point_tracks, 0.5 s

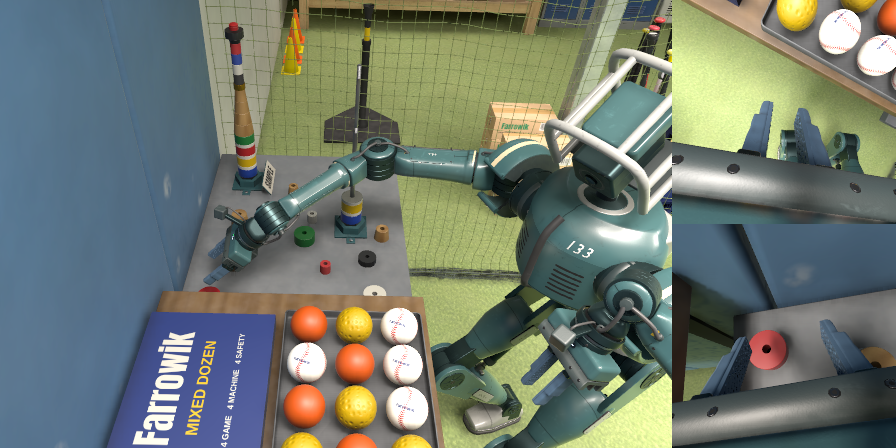R -291 99 1299, -72 54 44, -5 -67 74, 74. L 305 250 842, -43 74 52, -25 -64 72, 24. Base. Camera 1030, 2 -75 -66
0: (244.3, 238.5, 1.246)
1: (208.7, 280.2, 1.264)
2: (213.4, 251.2, 1.334)
10: (587.7, 336.8, 0.780)
11: (528.1, 374.6, 0.858)
12: (542.9, 399.7, 0.826)
base: (0.000, 0.000, 0.000)

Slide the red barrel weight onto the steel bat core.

0: (244.7, 244.3, 1.263)
1: (211.3, 288.2, 1.273)
2: (211.8, 259.5, 1.343)
10: (587.7, 336.8, 0.780)
11: (528.1, 374.6, 0.858)
12: (543.0, 399.7, 0.826)
